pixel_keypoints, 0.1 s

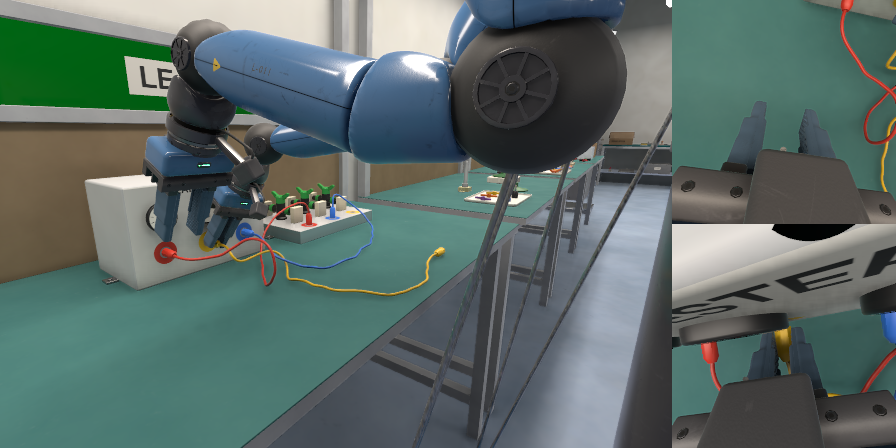R -244 32 733, -51 80 32, 61 7 79, 15. L -214 3 495, -35 81 46, 62 -17 77, 34. Base. Camera 1078, -1 -97 -25

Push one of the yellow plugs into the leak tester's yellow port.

R401447510370517520379517503 L358383502362497501325507501 B500500500
